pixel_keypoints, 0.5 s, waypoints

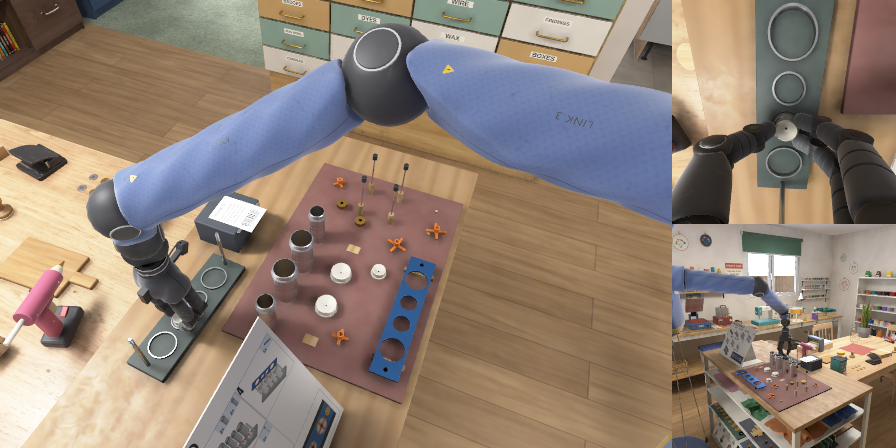R -329 187 960, -2 63 78, 90 35 -26, 22, tips 0 -22 177, 15 22 178, -15 22 178. Base. Camera 909, 2 -63 -77

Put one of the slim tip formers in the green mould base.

R327586500330623503354641497t500489500i500512500m500512500 B500500500
